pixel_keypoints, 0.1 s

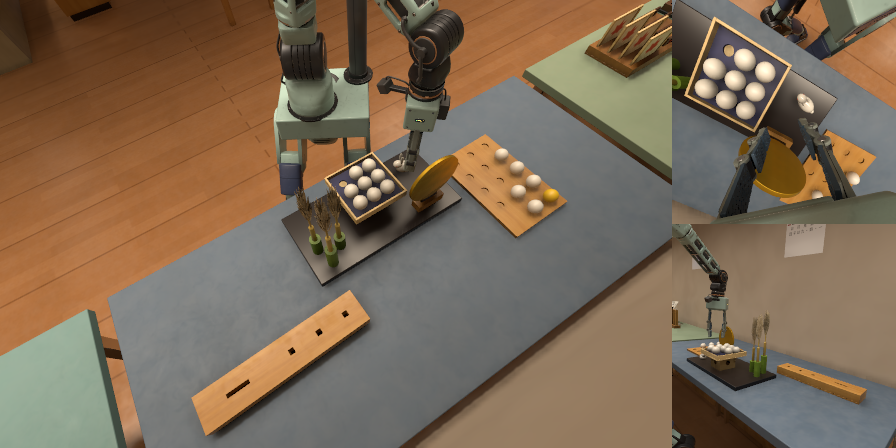R 180 -167 771, 7 47 88, 22 -87 44, 52. Base. Camera 772, -8 -47 -88

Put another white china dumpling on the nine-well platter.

R601325528589400524593366523 B500500500
